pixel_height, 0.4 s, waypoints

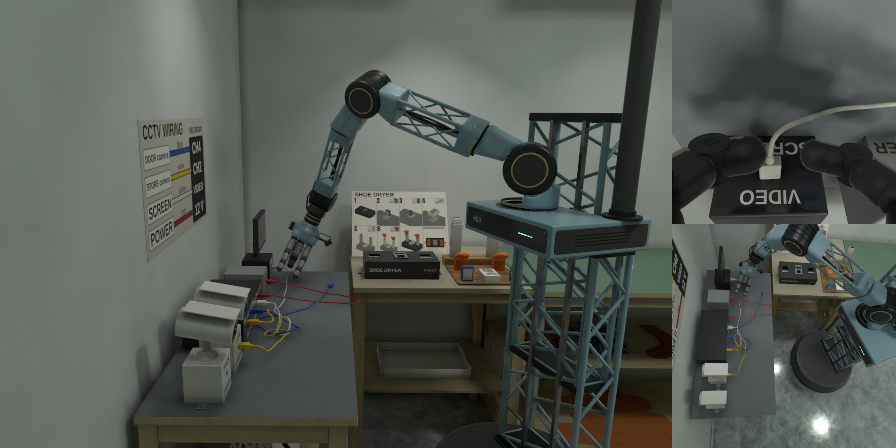R -165 550 1832, -44 90 -5, 0 -6 -100, 23, tips 0 -25 158, 30 116 164, 0 22 160, -30 116 164. Camera 611, 0 21 98, 100 -1 0

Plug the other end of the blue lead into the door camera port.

R301267060498556501498t500501500i500508494m500499500r500509493
